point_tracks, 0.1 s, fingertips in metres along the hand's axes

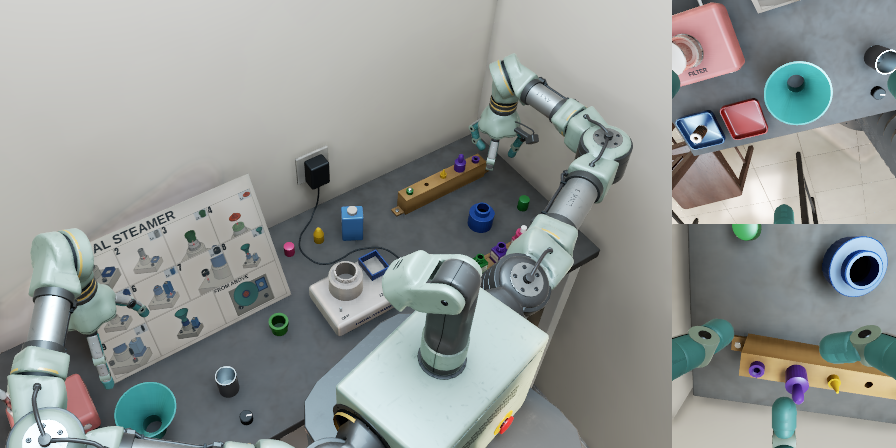R 368 -160 1726, 2 64 77, -98 18 -12, 60, tips 0 -47 147, 30 17 137, -28 17 135. L -399 200 1263, 2 64 77, 70 -56 45, 142, tips 0 82 147, 71 -41 147, -71 -41 147. Base. Camera 1378, -2 -64 -77
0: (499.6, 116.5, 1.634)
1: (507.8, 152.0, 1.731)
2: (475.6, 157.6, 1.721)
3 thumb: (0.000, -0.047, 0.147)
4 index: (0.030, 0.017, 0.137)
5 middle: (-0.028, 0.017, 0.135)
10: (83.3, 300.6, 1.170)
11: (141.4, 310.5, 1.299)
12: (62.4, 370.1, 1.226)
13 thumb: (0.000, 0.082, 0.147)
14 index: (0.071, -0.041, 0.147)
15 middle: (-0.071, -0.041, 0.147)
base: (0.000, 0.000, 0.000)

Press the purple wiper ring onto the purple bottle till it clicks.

0: (494.1, 111.3, 1.655)
1: (497.4, 145.6, 1.755)
2: (475.9, 153.2, 1.740)
3 thumb: (0.000, -0.035, 0.136)
4 index: (0.021, 0.012, 0.133)
5 middle: (-0.019, 0.012, 0.133)
10: (83.3, 300.7, 1.170)
11: (141.5, 310.6, 1.299)
12: (62.4, 370.2, 1.226)
